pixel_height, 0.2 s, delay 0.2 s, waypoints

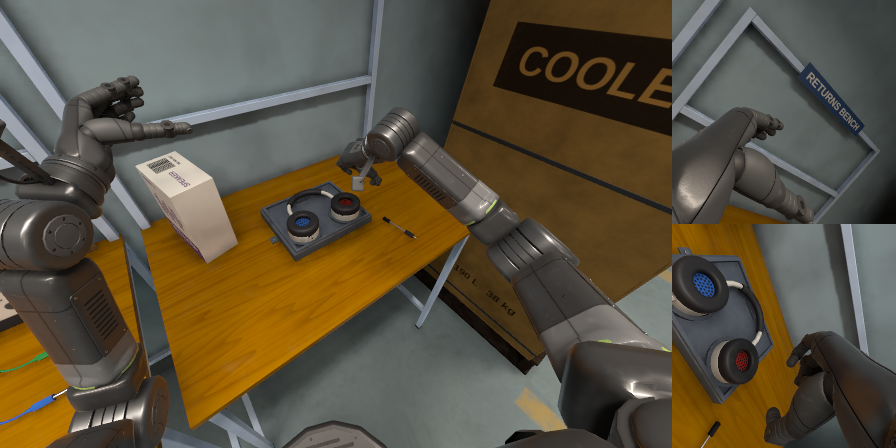R 66 385 567, 28 88 38, -79 -1 61, 37, tips 15 11 116, 15 81 114, 7 44 74, -10 40 66, -21 39 59. L -260 141 387, 59 1 81, 77 31 -56, 96, tips 15 12 123, 21 -106 124, 4 -106 125, -13 -107 122, -28 -104 102. Base. Camera 577, 0 70 72, 100 0 0

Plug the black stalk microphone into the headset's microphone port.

R370187162500537501478t502517491i502487493m500500500r500500500l500500500 L156105436500500500500 B500500500
